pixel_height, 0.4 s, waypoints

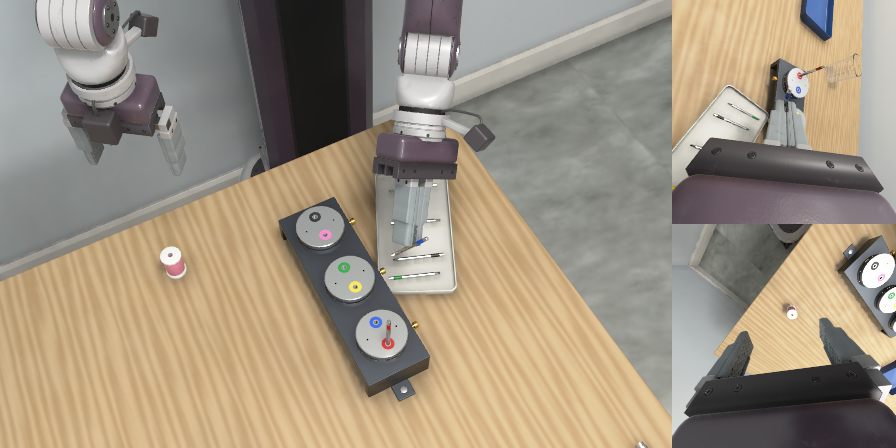R -270 770 593, 0 100 0, 98 0 -18, 94. L 54 864 532, -13 67 -73, -79 -52 -33, 4. Camera 983, -3 84 54, 100 4 0

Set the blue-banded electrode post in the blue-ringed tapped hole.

R135154213 L394268127465542456496
